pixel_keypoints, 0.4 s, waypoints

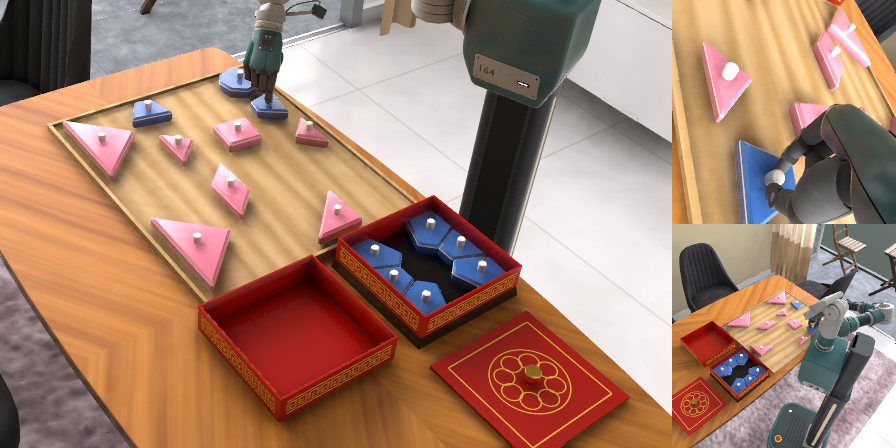R -145 -279 2032, -10 75 65, -9 65 -76, 3, tips 15 34 123, 16 59 125, 6 45 63, -10 41 56, -21 41 51. Base. Camera 1909, 9 -76 -65

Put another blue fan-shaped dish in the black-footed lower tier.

R436209475433281475433288477t500506498i501493498m500499501r500502500l500501500 B500500500
